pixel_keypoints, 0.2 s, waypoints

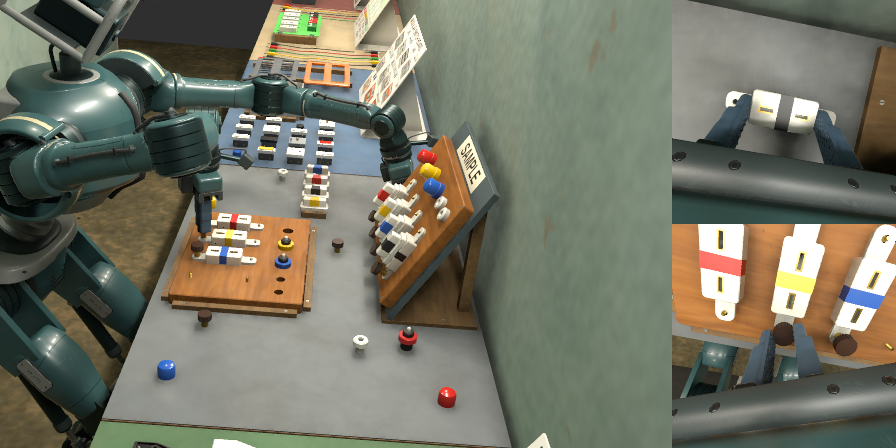R -263 -2 1543, -7 88 47, 42 45 -79, 21. L 173 -43 1781, 29 86 42, -8 45 -89, 68. Base. Camera 1595, 8 -88 -46

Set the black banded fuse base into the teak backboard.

R367414501368494496366501506 L561401500574481503574460498 B500500500
